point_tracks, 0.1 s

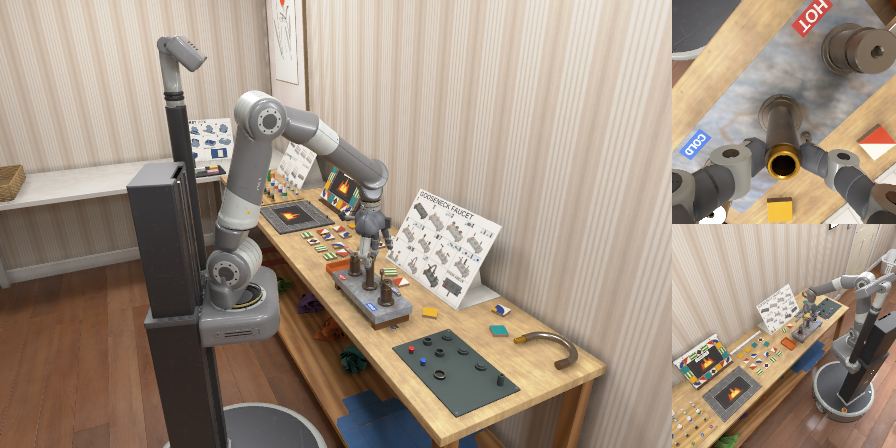R 109 112 1441, 3 91 42, 41 -40 82, 20, tips 0 -24 175, 30 105 171, 0 20 177, -30 108 170. Base. Camera 822, -1 -92 -39
0: (369.5, 224.0, 1.391)
1: (367.2, 261.3, 1.425)
2: (371.6, 255.5, 1.458)
3: (0.000, -0.024, 0.175)
4: (0.030, 0.105, 0.171)
5: (0.000, 0.020, 0.177)
6: (-0.030, 0.108, 0.170)
base: (0.000, 0.000, 0.000)

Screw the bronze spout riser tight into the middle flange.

0: (369.1, 223.2, 1.391)
1: (367.0, 259.2, 1.433)
2: (372.4, 256.2, 1.449)
3: (0.000, 0.006, 0.162)
4: (0.030, 0.097, 0.175)
5: (0.000, -0.020, 0.154)
6: (-0.030, 0.106, 0.171)
